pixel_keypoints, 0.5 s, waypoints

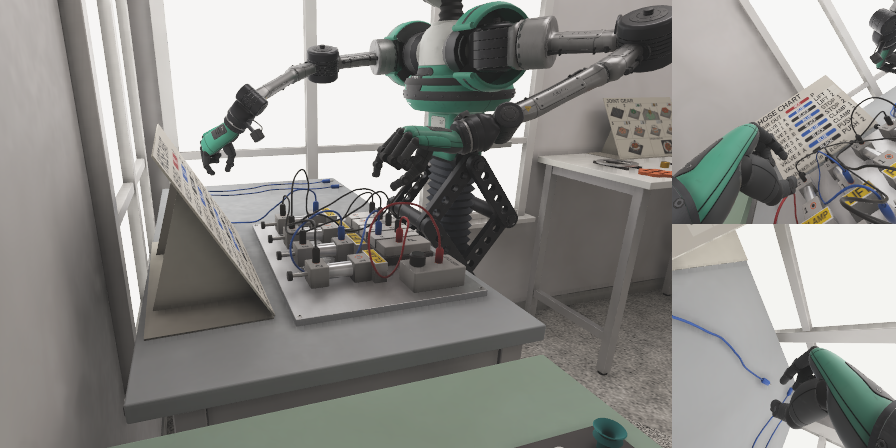R -316 -148 1233, -10 62 78, -91 26 -32, 14, tips 15 26 124, 15 67 126, 6 44 74, -10 40 66, -21 39 59. L 92 -84 815, -59 77 23, 79 50 35, 15, tips 15 -26 124, 15 -68 125, 6 -44 74, -10 -40 66, -21 -39 59. Base. Camera 365, 0 -95 -31

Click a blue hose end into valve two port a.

R375406550373439551360441546t500500500i500500500m500500499r500500500l500500500 L593347499558438500542420498t500500500i500501500m500500500r500500500l500500500 B500501500
